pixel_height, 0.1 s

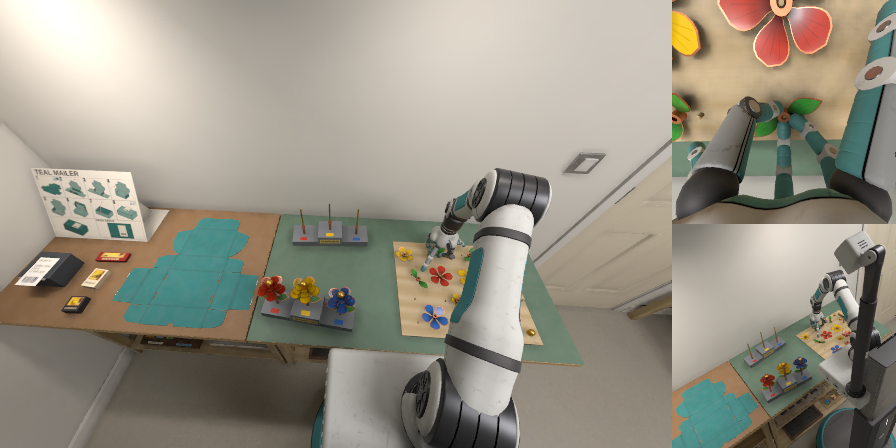R 414 870 582, 0 100 0, -51 0 86, 13, tips 0 -15 147, 113 -37 129, 8 12 147, -8 12 147, -113 -37 129. Base. Camera 895, 0 76 64, 100 0 0

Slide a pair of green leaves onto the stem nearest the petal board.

R435251024500500500487t500505497i494502505m498496497r503496496l507502506
